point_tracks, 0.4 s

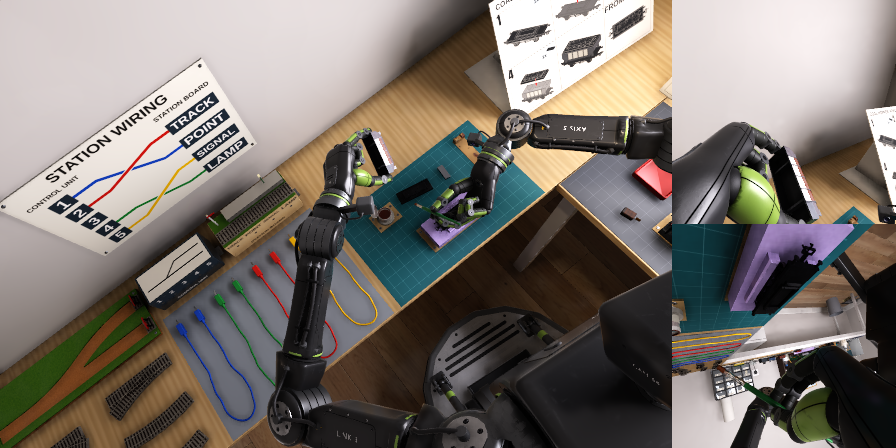R 203 -24 952, -90 38 -22, 29 90 33, 2, tips 14 39 124, 24 56 125, 6 56 125, -10 43 56, -22 42 51. L 76 -134 918, 69 -30 66, 40 92 -1, 58, tips 16 4 124, 15 -93 127, 7 -45 63, -10 -43 56, -22 -42 51. Base. Camera 1825, -16 -33 -93
0: (486.4, 189.2, 0.979)
1: (435.4, 205.8, 0.949)
2: (437.8, 215.7, 0.956)
3: (0.014, 0.039, 0.124)
4: (0.024, 0.056, 0.125)
5: (0.006, 0.056, 0.125)
6: (-0.010, 0.043, 0.056)
7: (-0.022, 0.042, 0.051)
10: (331.2, 167.3, 0.839)
11: (382.7, 171.9, 0.918)
12: (366.4, 135.1, 0.918)
13: (0.016, 0.004, 0.124)
14: (0.015, -0.093, 0.127)
15: (0.007, -0.045, 0.063)
16: (-0.010, -0.043, 0.056)
17: (-0.022, -0.042, 0.051)
base: (0.000, 0.000, 0.000)

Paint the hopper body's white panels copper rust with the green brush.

0: (457.9, 188.3, 0.986)
1: (403.0, 205.9, 0.979)
2: (406.5, 214.9, 0.981)
3: (0.015, 0.050, 0.120)
4: (0.023, 0.051, 0.123)
5: (0.006, 0.050, 0.123)
6: (-0.010, 0.043, 0.055)
10: (331.1, 165.7, 0.838)
11: (381.0, 166.8, 0.917)
12: (367.7, 136.9, 0.918)
13: (0.015, -0.006, 0.125)
14: (0.015, -0.084, 0.128)
16: (-0.011, -0.042, 0.056)
